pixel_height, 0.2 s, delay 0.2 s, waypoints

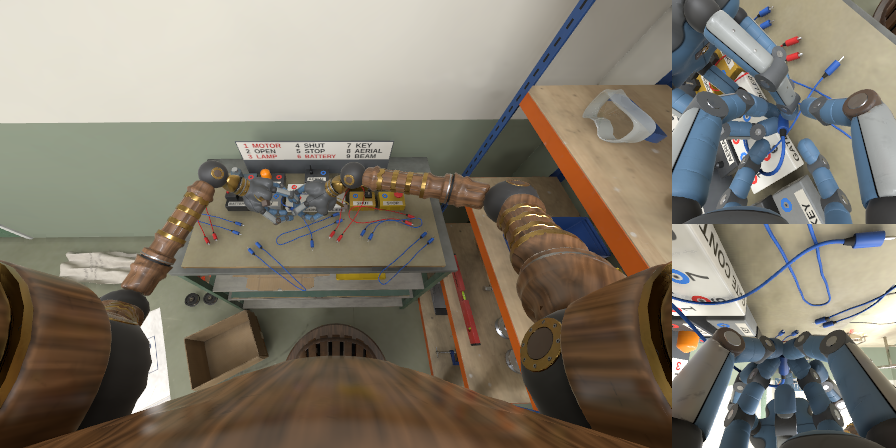R -144 775 503, -71 71 0, -50 -50 -71, 9, tips 0 -13 174, 11 0 172, 4 15 176, -16 -4 176. L -174 756 502, 68 73 6, 4 4 -100, 58, tips 0 39 179, 39 0 179, 0 -39 179, -39 0 179. Base. Head 0 60. Camera 918, 0 87 50, 100 0 0

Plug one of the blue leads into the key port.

R297209143499500500491t500500500i498500499m496492495r508504495 L290207157500500500501t500500500i500500500m500500500r500500500 B500500500 E501500
